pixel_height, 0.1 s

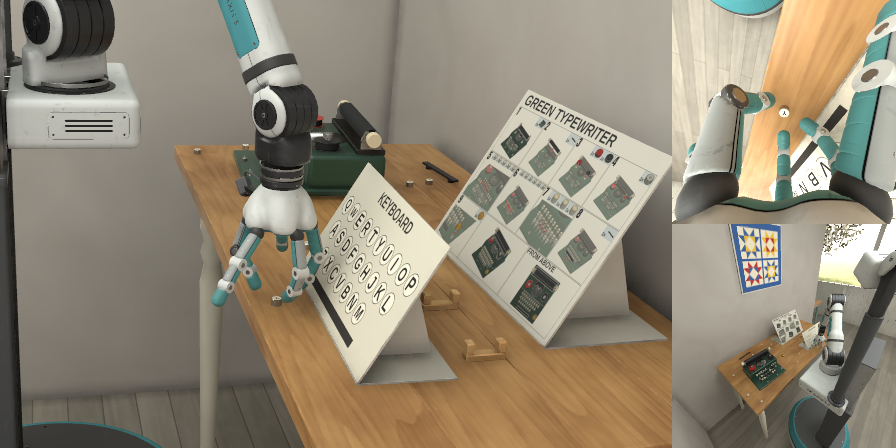R -48 550 1309, 0 100 1, 95 0 -33, 45, tips 0 -30 147, 113 -37 129, 17 24 146, -18 25 146, -113 -36 129. Base. Camera 580, 2 33 94, 100 -7 0

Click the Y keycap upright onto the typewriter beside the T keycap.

R276288024500500500496t500504500i500500500m498498500r502498500l500500500 B500500500
